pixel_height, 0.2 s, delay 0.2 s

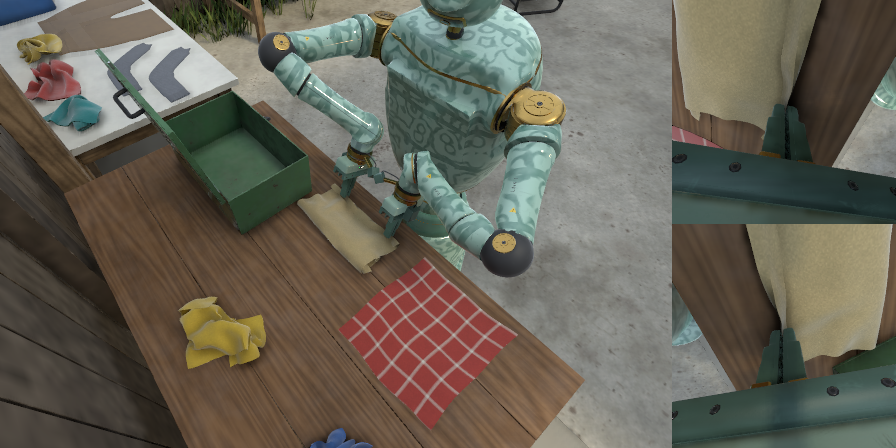R 11 840 731, -27 94 -21, -74 -34 -58, 2. L 129 840 585, -26 94 -22, 73 34 59, 2. Base. Camera 863, -2 81 59, 100 2 0

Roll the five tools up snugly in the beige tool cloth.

R346191023500500500499 L390231023500500500499 B500500500
